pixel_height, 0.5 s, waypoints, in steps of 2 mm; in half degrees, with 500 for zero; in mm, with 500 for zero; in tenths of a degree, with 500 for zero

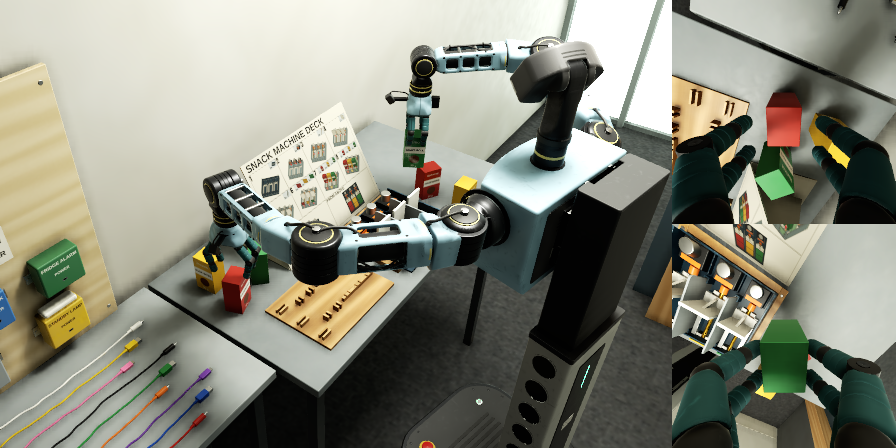R 228 929 1543, 0 100 1, 5 -1 100, 39, tips 18 -27 131, 19 28 131, -19 28 131, -19 -27 131. L -232 1015 1103, 0 100 0, -96 0 28, 64, tips 19 40 131, 19 -40 131, -19 -40 131, -19 40 131. Base. Camera 1948, 0 63 78, 100 -1 0

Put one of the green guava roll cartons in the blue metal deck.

R427154511499410499485t500508498i500486496m500486496r500513497 L232264467500500500501t500500500i500500500m500499500r500500500 B500500500
